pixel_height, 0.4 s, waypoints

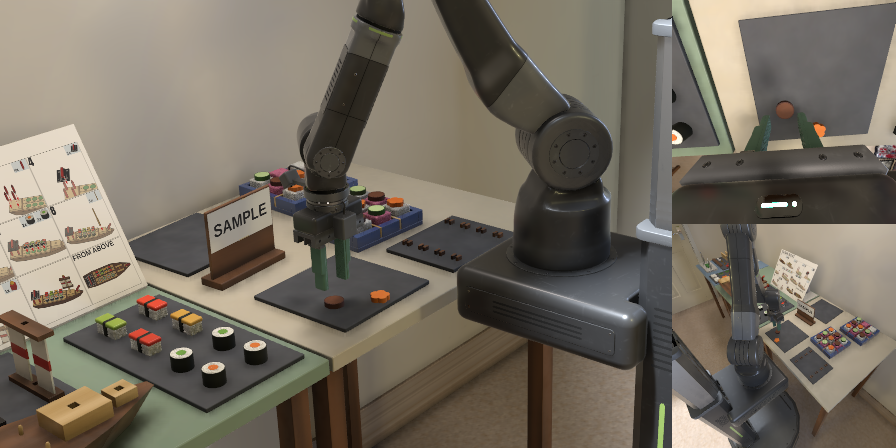R -52 741 1592, 0 100 0, 67 0 74, 38. Base. Camera 800, -2 38 93, 100 6 0

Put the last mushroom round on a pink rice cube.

R333295023 B500500500
